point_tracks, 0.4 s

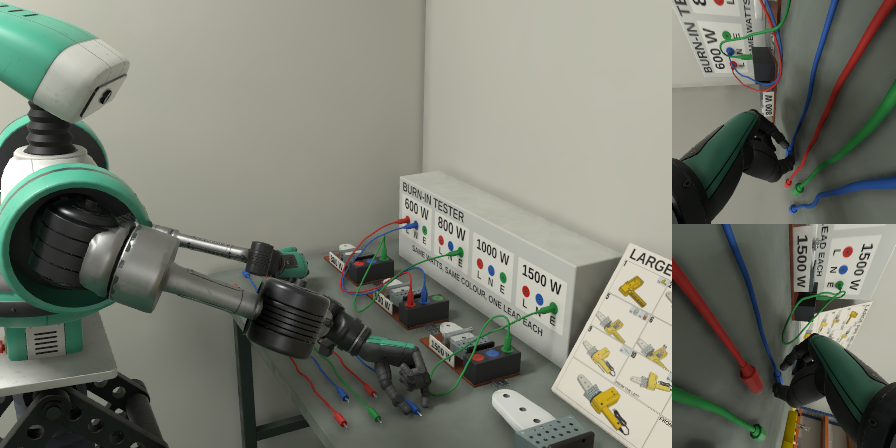R 139 316 1317, 35 83 -43, 91 -20 37, 10, tips 14 29 124, 15 65 125, 6 43 74, -10 40 66, -22 39 59. L -122 139 1817, -29 38 88, -89 22 -39, 4, tips 15 -33 124, 16 -61 125, 6 -43 73, -10 -40 65, -21 -39 59. Base. Camera 1559, -2 -94 -34
0: (387.7, 341.4, 1.368)
1: (406.2, 405.3, 1.311)
2: (421.3, 400.3, 1.322)
3: (0.014, 0.029, 0.124)
4: (0.015, 0.065, 0.125)
5: (0.006, 0.043, 0.074)
6: (-0.010, 0.040, 0.066)
7: (-0.022, 0.039, 0.059)
10: (296.7, 263.9, 1.711)
11: (280.2, 281.5, 1.812)
12: (289.3, 279.0, 1.821)
13: (0.015, -0.033, 0.124)
14: (0.016, -0.061, 0.125)
15: (0.006, -0.043, 0.073)
16: (-0.010, -0.040, 0.065)
17: (-0.021, -0.039, 0.059)
base: (0.000, 0.000, 0.000)

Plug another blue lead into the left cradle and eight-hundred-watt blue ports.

0: (387.4, 343.7, 1.368)
1: (406.1, 407.7, 1.312)
2: (421.1, 402.7, 1.323)
3: (0.016, 0.028, 0.124)
6: (-0.010, 0.041, 0.066)
7: (-0.021, 0.039, 0.059)
10: (296.7, 265.2, 1.713)
11: (279.2, 283.1, 1.812)
12: (290.2, 280.1, 1.824)
13: (0.015, -0.030, 0.124)
14: (0.016, -0.063, 0.125)
15: (0.006, -0.043, 0.074)
16: (-0.010, -0.041, 0.066)
17: (-0.021, -0.039, 0.060)
